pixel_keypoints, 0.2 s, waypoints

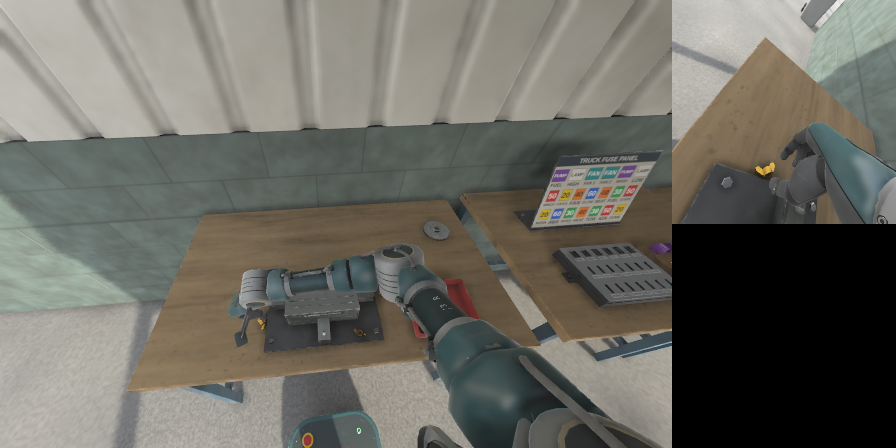R -242 282 678, 21 60 77, -97 5 22, 17, tips 15 25 125, 15 69 125, 6 43 75, -10 41 66, -22 39 59. Base. Head -8 47. Camera 1568, 0 -68 -73

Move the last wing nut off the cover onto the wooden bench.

R398620502427637505413640501t500500500i500500500m500500500r500500500l500500500 B500500500
